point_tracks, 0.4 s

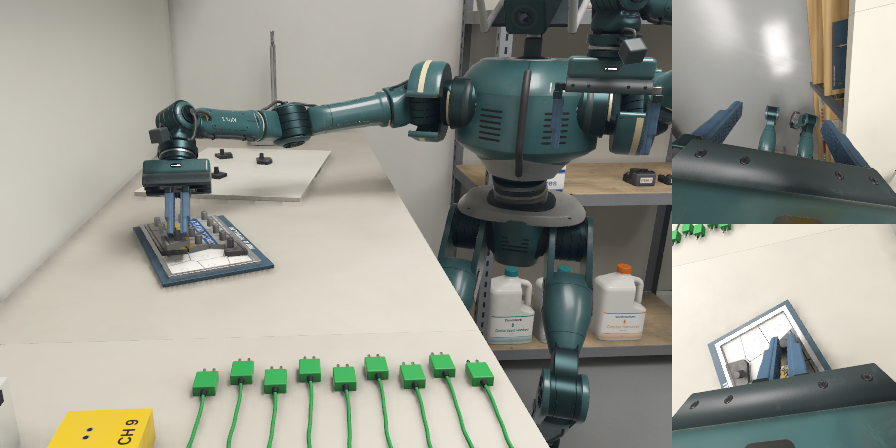R -264 8 1011, 9 92 -37, -99 4 -14, 10. L 383 -118 881, 0 95 31, -94 -11 33, 110. Base. Camera 391, 0 -95 -31
0: (176.8, 164.1, 1.056)
1: (185.9, 227.5, 1.014)
2: (167.3, 228.3, 1.009)
10: (610.4, 56.6, 0.844)
11: (551.3, 139.2, 0.903)
12: (648.0, 145.1, 0.860)
base: (0.000, 0.000, 0.000)

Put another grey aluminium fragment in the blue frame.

0: (177.5, 170.8, 1.060)
1: (183.2, 234.4, 1.017)
2: (170.9, 235.0, 1.014)
10: (610.3, 56.6, 0.844)
11: (551.3, 139.2, 0.903)
12: (647.9, 145.1, 0.860)
